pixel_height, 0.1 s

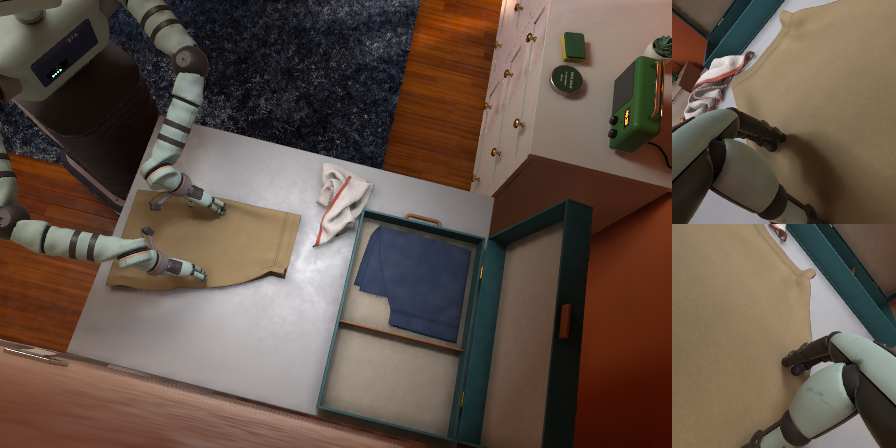R -310 1480 340, 1 100 0, 98 -1 -19, 80, tips 12 -7 104, 18 85 105, 3 86 105. L -274 1477 529, 0 100 1, -98 0 19, 80, tips 12 6 104, 18 -86 105, 3 -86 105. Base. Camera 1495, 6 95 31, 100 -7 0

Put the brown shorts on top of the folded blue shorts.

R187273011500500500499t500500500i500499500m500499500 L205208016500500500499t500500500i500500500m500501500 B500500500
